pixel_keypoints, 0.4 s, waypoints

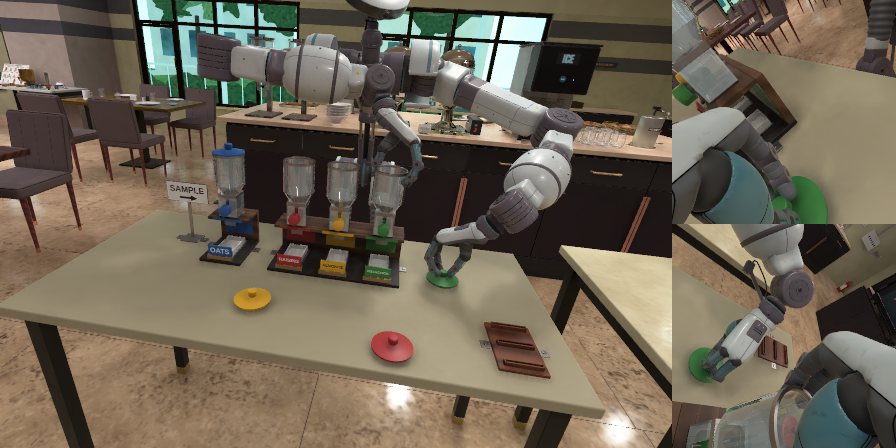R 151 -132 987, -29 95 13, 77 32 -55, 79, tips 22 8 153, 30 107 154, 6 108 154. L 309 129 1036, -11 90 43, 90 27 -33, 11, tips 21 -42 153, 30 -72 155, 5 -75 154. Base. Camera 1316, 6 -91 -41

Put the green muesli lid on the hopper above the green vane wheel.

R567362505537420505572433500t500499500i500501500m500501500 L618511500611568502604565498t501488497i499509497m500505498 B500500500
